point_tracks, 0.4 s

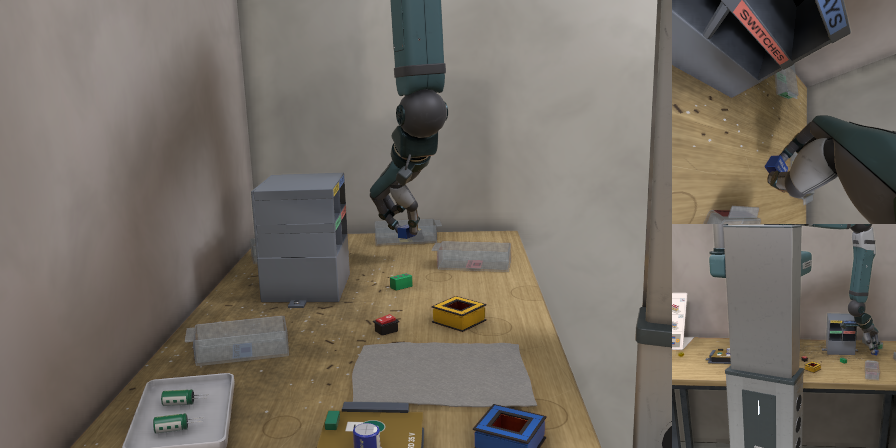R 123 7 1274, 39 83 41, -72 -1 69, 6, tips 15 32 124, 15 63 125, 7 44 63. Base. Camera 386, -6 -97 -24
0: (380.2, 168.5, 1.225)
1: (410.7, 226.8, 1.265)
2: (398.9, 226.7, 1.284)
3: (0.015, 0.032, 0.124)
4: (0.015, 0.063, 0.125)
5: (0.007, 0.044, 0.063)
base: (0.000, 0.000, 0.000)

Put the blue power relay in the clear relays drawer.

0: (381.1, 166.6, 1.205)
1: (410.3, 226.0, 1.247)
2: (401.2, 225.9, 1.261)
3: (0.016, 0.041, 0.121)
4: (0.017, 0.054, 0.122)
